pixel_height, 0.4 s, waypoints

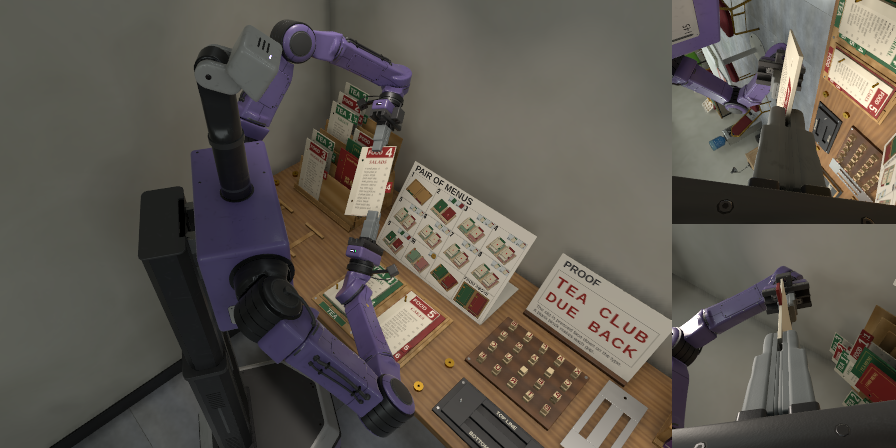R 98 875 882, 25 -52 82, 58 76 30, 2. L 117 790 1059, -26 52 -81, 58 76 30, 2. Base. Camera 1177, 0 72 70, 100 0 0

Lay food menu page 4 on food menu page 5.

R373215302500500500498 L378147387500500500511 B500500500
